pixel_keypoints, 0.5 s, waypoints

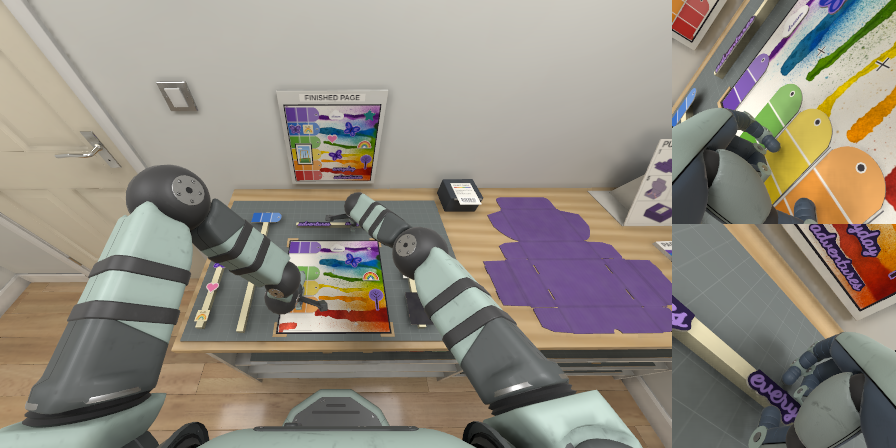R 62 2 861, 0 67 75, 13 -74 66, 14, tips 14 21 90, 14 58 92, 5 36 62, -8 34 56. L -100 203 698, 1 69 72, 2 72 -69, 32, tips 13 -9 91, 13 -69 92, 5 -37 57, -9 -35 51. Base. Head 0 50. Camera 684, 0 -64 -77

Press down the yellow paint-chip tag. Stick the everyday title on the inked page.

R518462500516502504517496496t500505500i501495500m500500500r500501500 L459574499464621495465593504t500500500i500500500m500500505r500501504 B500500500
